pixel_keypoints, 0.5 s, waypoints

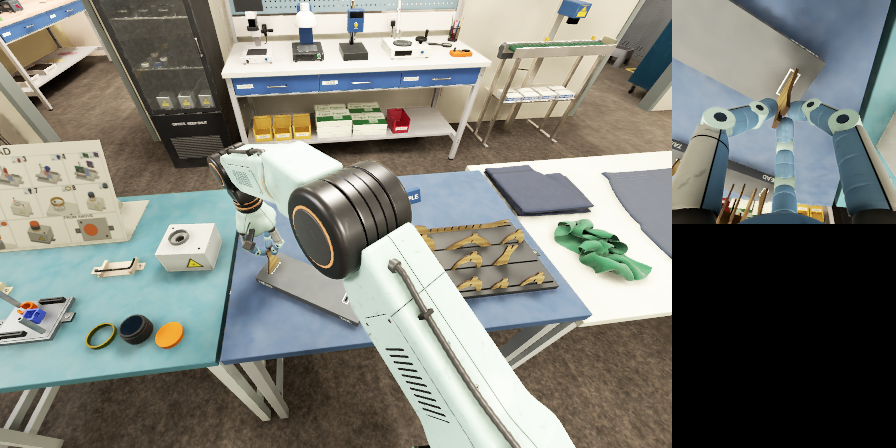R -175 63 731, 10 71 70, -89 -25 38, 10, tips 0 -15 147, 10 7 146, -9 7 146. Base. Camera 662, 0 -69 -73

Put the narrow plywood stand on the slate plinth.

R435455436457518432438507454t500486499i515507501m486507501 B500500500
